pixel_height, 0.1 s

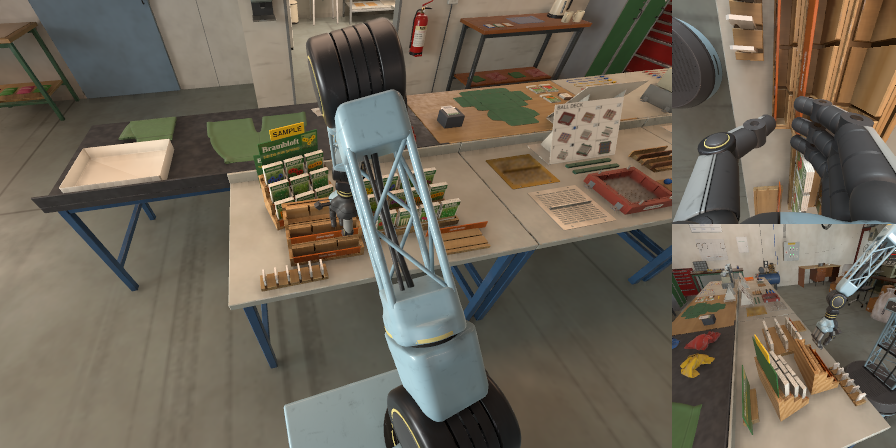R 28 803 743, -3 99 11, -21 -11 97, 21, tips 0 -23 176, 30 21 178, 0 21 178, -30 21 178. Base. Camera 982, 0 73 68, 100 0 0

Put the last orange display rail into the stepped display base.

R358227170502501501501t500499500i500500500m500500500r500500500
